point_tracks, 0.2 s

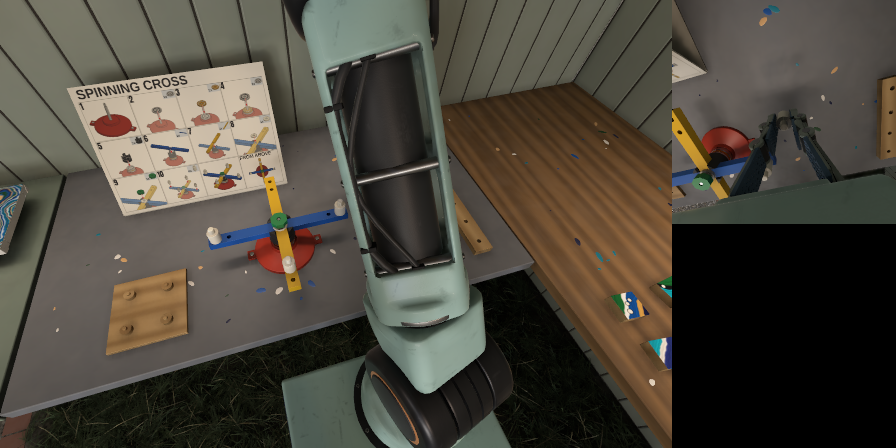R 41 -126 749, 0 59 80, 96 -23 17, 22. Base. Camera 647, 0 -59 -81
0: (355.1, 126.1, 0.652)
1: (343.9, 170.9, 0.745)
2: (361.2, 167.3, 0.752)
base: (0.000, 0.000, 0.000)

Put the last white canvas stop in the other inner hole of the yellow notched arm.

0: (331.4, 124.8, 0.640)
1: (324.9, 170.1, 0.734)
2: (338.6, 167.3, 0.739)
